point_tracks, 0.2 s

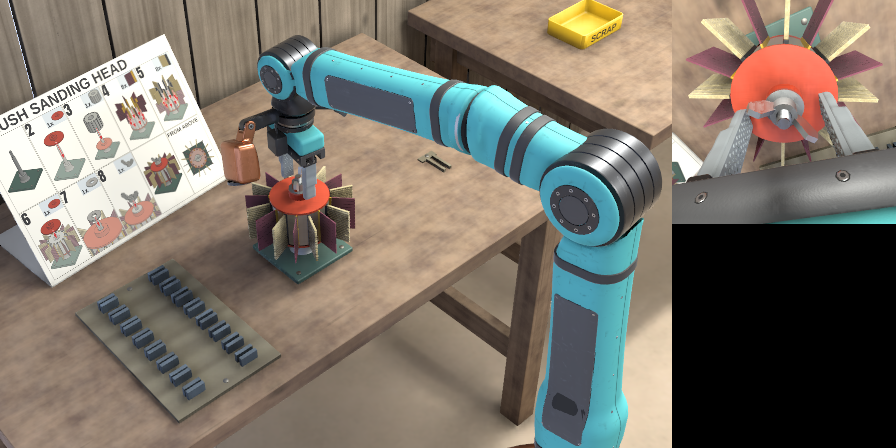R -65 -74 1721, 3 76 65, 54 54 -65, 62. Camera 2025, -3 -76 -65
0: (293.5, 121.6, 1.643)
1: (284.9, 167.4, 1.748)
2: (309.8, 191.9, 1.695)

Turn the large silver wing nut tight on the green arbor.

0: (293.8, 121.1, 1.643)
1: (291.1, 172.8, 1.734)
2: (303.8, 185.4, 1.707)
